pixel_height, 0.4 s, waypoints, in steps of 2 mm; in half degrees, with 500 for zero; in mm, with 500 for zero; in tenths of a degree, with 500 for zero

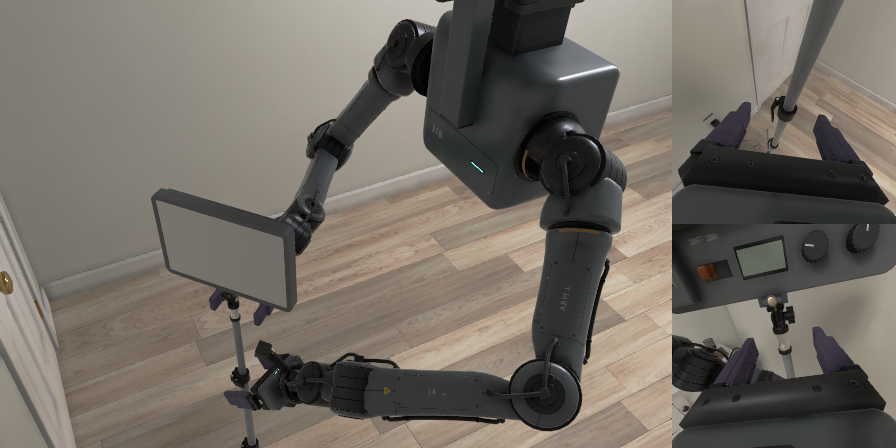R -164 833 763, -39 0 -92, -92 0 39, 77. L -153 1008 740, -67 58 47, 57 0 82, 88. Base. Camera 2038, 1 64 77, 100 -1 0

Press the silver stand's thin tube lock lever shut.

R258277602500500500517 L275380539500500500505 B500500500
